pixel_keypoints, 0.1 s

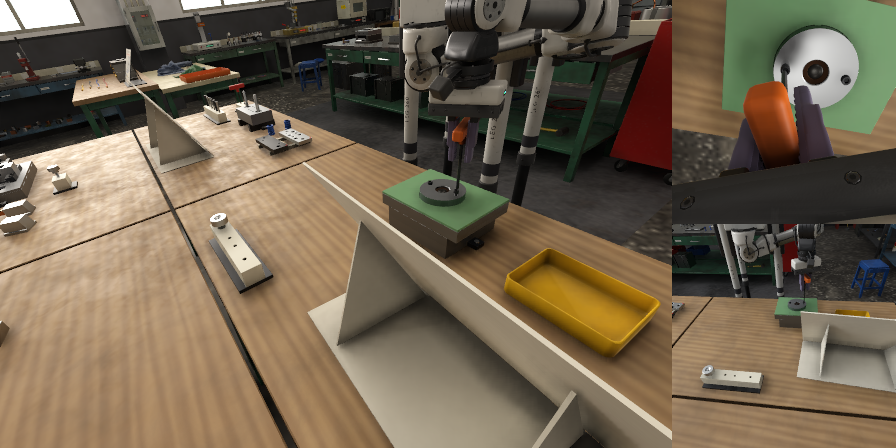R 226 -127 586, 12 82 56, -85 -21 49, 17. Base. Camera 429, -11 -82 -56

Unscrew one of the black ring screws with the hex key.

R629293506627399510616396499 B500500500
